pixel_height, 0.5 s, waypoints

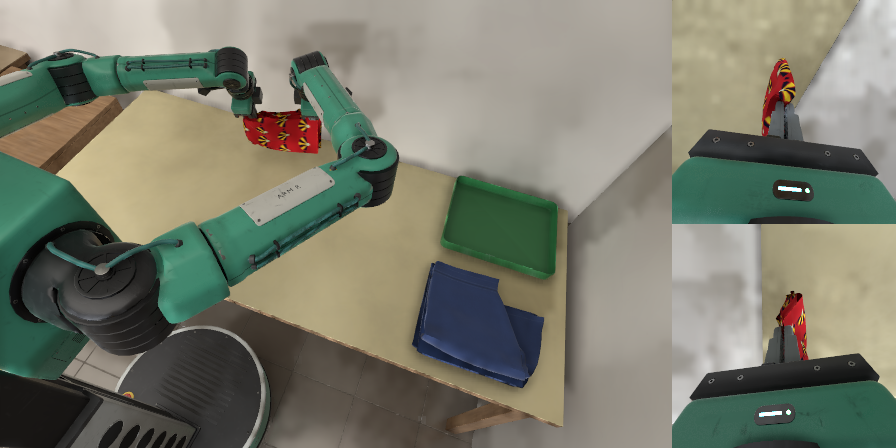R -41 717 846, 0 93 36, -4 36 -93, 3. L -214 717 847, 4 93 37, 4 -38 93, 2. Base. Camera 1006, 3 84 55, 100 -4 0

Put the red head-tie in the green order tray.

R312114288500500500498 L252112289500500500498 B558374448
